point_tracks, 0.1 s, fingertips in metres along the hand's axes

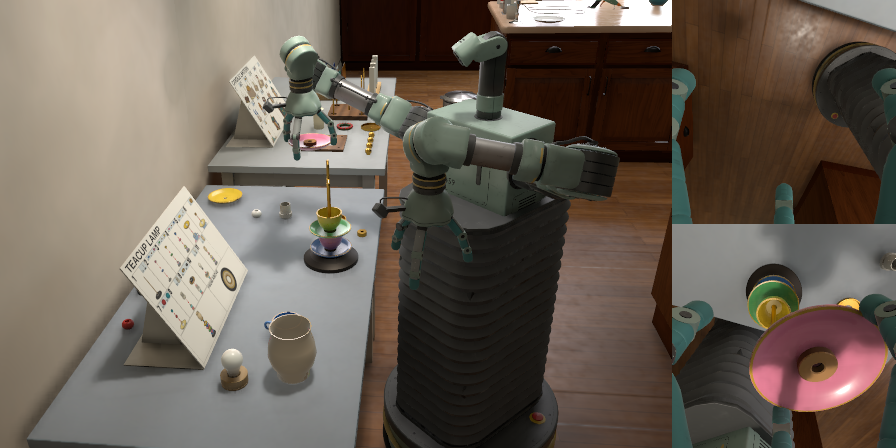R -80 -213 1711, 5 86 51, 29 -50 82, 128, tips 0 -69 148, 65 34 147, -65 34 146. L 171 68 1220, 3 88 47, -62 -35 70, 142, tips 0 82 147, 71 -41 147, -71 -41 147. Base. Camera 1704, -3 -88 -47
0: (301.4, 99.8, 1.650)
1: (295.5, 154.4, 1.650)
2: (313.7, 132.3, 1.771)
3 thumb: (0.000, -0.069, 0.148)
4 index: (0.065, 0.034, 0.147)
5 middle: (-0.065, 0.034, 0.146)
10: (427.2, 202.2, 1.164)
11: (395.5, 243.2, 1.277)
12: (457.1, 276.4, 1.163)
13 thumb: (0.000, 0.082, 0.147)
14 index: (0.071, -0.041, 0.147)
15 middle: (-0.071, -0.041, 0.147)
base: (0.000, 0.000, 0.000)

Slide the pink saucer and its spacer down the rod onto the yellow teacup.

0: (311.0, 104.8, 1.631)
1: (300.6, 158.1, 1.645)
2: (328.4, 138.5, 1.740)
4 index: (0.055, 0.032, 0.149)
5 middle: (-0.055, 0.032, 0.148)
10: (427.0, 202.1, 1.164)
11: (395.4, 243.1, 1.277)
12: (456.9, 276.3, 1.163)
